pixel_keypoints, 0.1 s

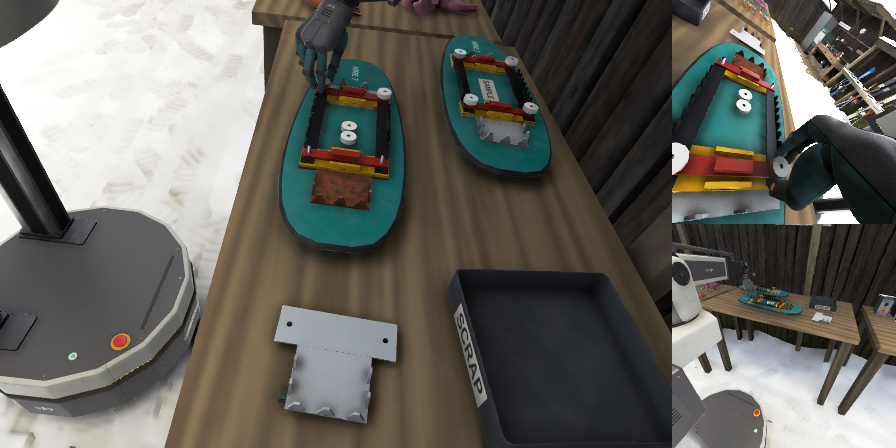R -24 -276 817, -11 67 73, -56 57 -60, 24, tips 15 26 122, 24 65 123, 7 65 123, -9 31 78, -19 32 70. Base. Camera 1338, 10 -67 -73

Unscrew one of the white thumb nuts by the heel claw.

R493189500491280494483289507t501508498i500498500m500498500r500500498l501500499 B500500500
